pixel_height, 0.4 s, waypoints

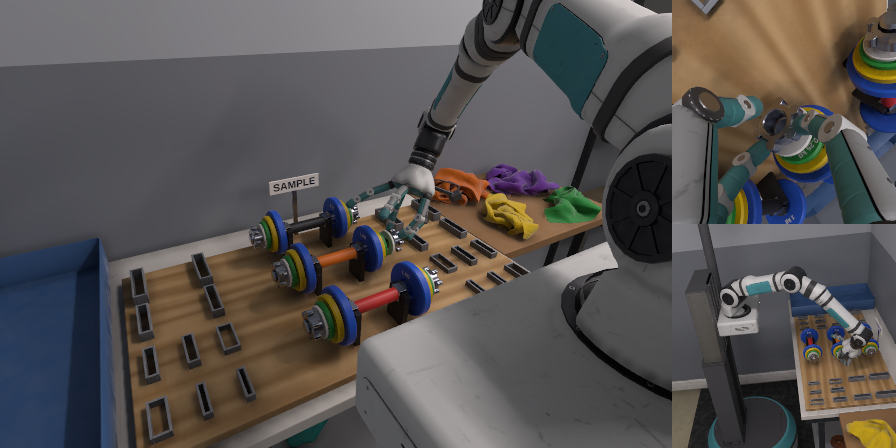R 140 449 761, -36 82 -44, -82 -51 -28, 158, tips 0 -43 147, 22 -4 150, 69 95 129, -69 94 129, -22 -4 150. Base. Camera 561, 1 50 87, 100 -1 0

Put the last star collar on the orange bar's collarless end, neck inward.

R395227112500500500500i521492504m500500500r500500500l479492504 B500500500
